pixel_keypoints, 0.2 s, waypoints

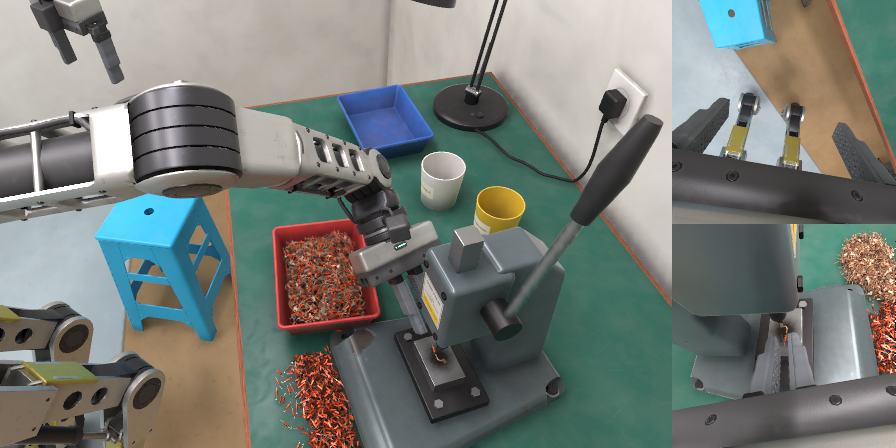R 117 128 669, 39 92 1, -87 38 -31, 10. L -402 -261 832, 3 68 74, 83 39 -39, 110. Camera 688, -3 -68 -74

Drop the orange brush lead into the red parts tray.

R555532501599648502581663502 L225153500
